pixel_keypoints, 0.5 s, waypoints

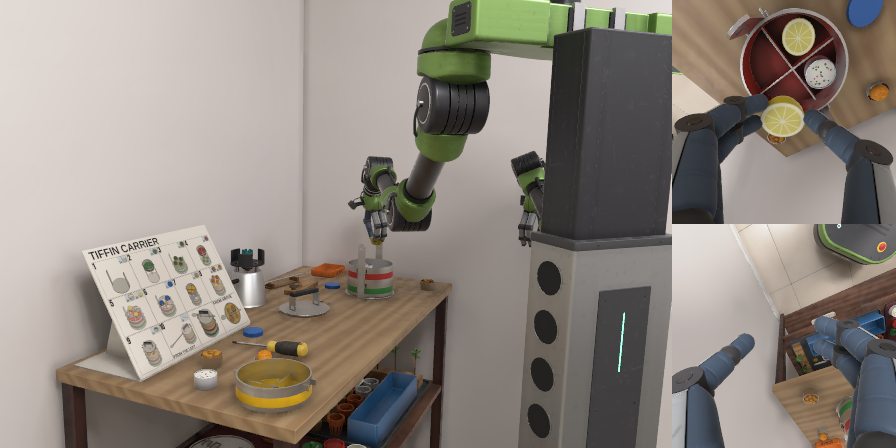R 597 48 1776, -1 99 15, -69 10 -71, 56, tips 0 -37 145, 12 36 146, -12 36 147. L 126 39 1899, 9 98 18, -37 -14 92, 35, tips 0 27 145, 12 -23 145, -12 -28 147. Base. Camera 1342, 2 -99 -15

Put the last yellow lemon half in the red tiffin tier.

R697463500701520502688524498t500500500i500500501m500501500 L542475515542527511546530518t500494499i500502499m500507499 B500500500
